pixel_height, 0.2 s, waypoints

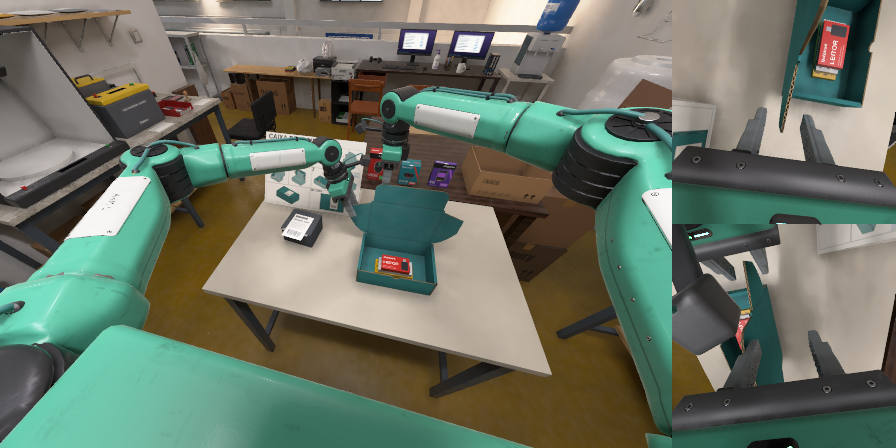R 149 400 559, -1 100 -1, 21 1 98, 56. L 57 494 535, 41 91 -10, -21 -1 -98, 40. Base. Camera 679, 0 73 69, 100 0 0

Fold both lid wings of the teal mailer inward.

R385179279500500500500 L352207184500500500462 B500500500
